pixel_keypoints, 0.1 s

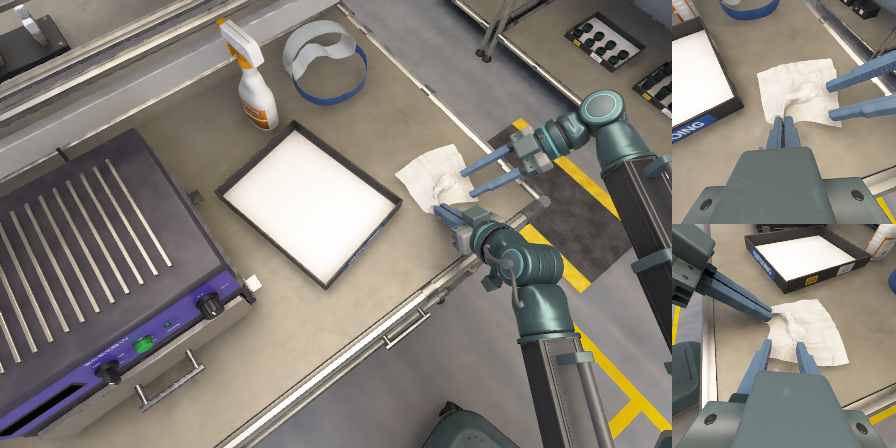R 267 -84 795, -75 42 51, -25 -90 37, 36. L 207 -27 784, -28 -36 89, 92 -35 15, 2. Camera 1628, 0 -39 -92

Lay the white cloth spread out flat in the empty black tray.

R694389501639454501628418501 L641512502612474503598482502
